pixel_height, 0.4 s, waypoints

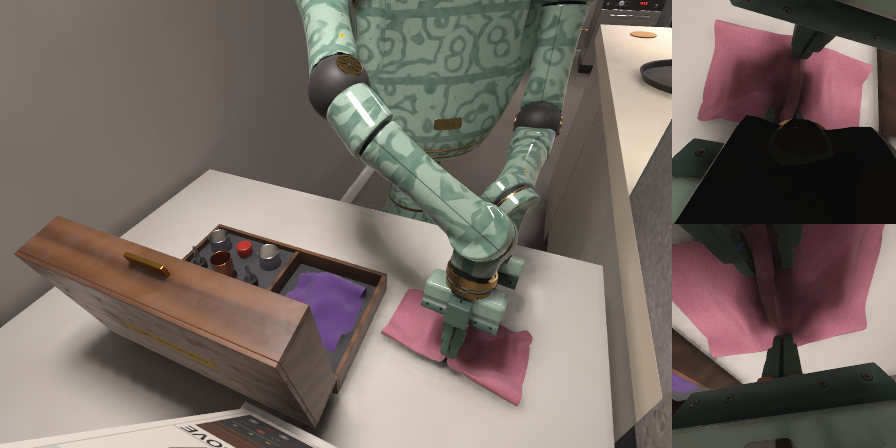R 156 550 339, -12 97 -22, 86 -1 -51, 2. L 208 567 417, -30 83 -47, -85 -1 53, 25. Base. Camera 584, -3 64 77, 100 5 0

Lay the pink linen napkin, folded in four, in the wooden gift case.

R449347034500500500498 L466313014500500500493 B500500500
